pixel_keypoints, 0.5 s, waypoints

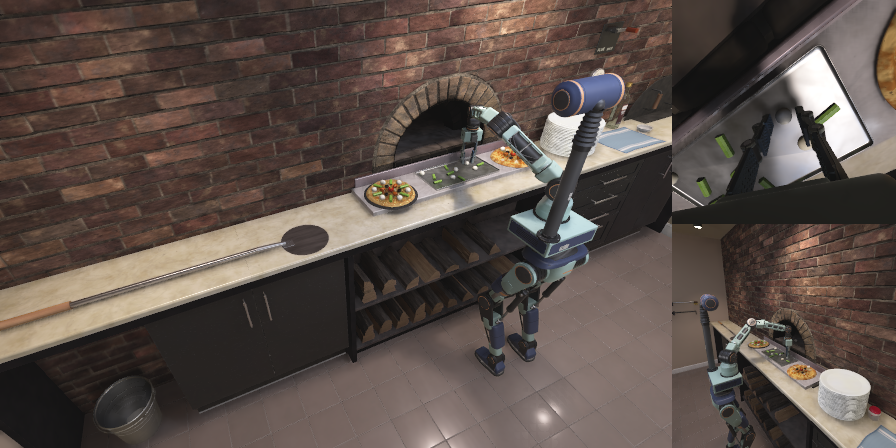R 744 -364 2081, 6 80 60, 100 -8 0, 42. Base. Camera 1030, -5 -80 -60

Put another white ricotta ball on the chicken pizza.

R633375502625404502633404502 B500500500
